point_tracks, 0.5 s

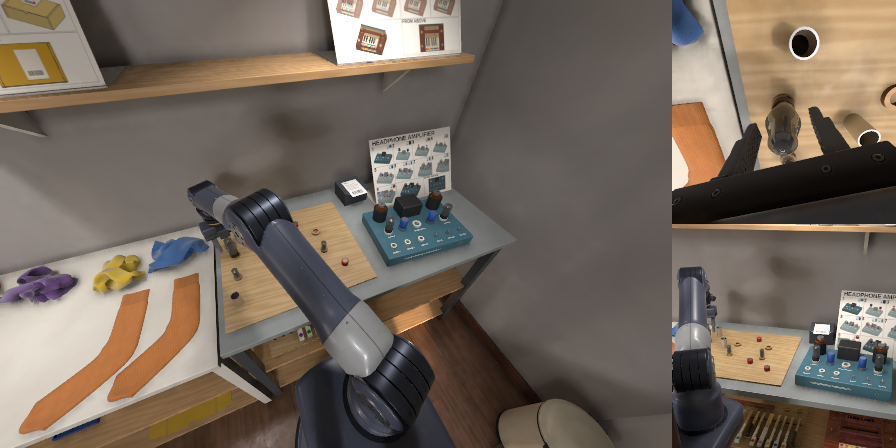R -379 73 820, 0 70 71, 83 -40 40, 58. Base. Camera 1567, 0 -70 -72
0: (216.7, 219.6, 0.734)
1: (217.8, 248.3, 0.804)
2: (239.8, 238.8, 0.835)
base: (0.000, 0.000, 0.000)

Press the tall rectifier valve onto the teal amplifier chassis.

0: (218.7, 223.4, 0.746)
1: (219.5, 251.2, 0.817)
2: (241.2, 241.8, 0.848)
